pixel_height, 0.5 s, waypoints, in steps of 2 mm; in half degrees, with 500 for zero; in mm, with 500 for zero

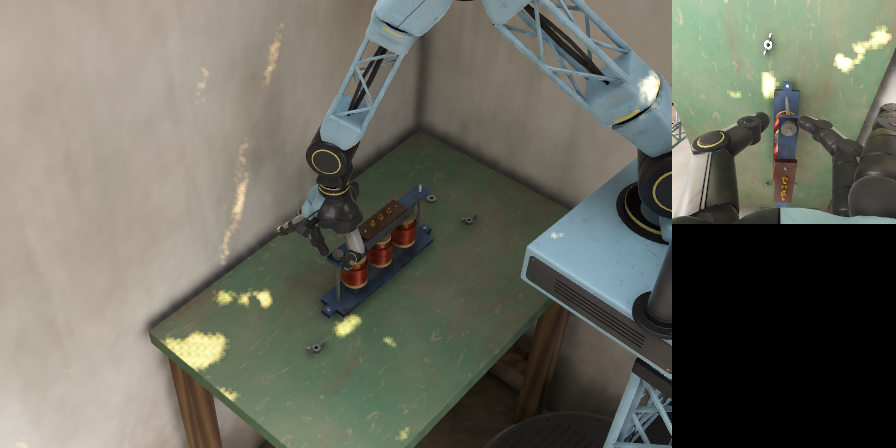R -13 1290 1228, 0 100 0, -74 0 68, 38, tips 0 -32 176, 30 122 160, 0 29 178, -30 124 157. Camera 2269, -1 70 71, 100 1 0

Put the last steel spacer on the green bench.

R338250486500500499500t500500500i500503497m500500500r500501499
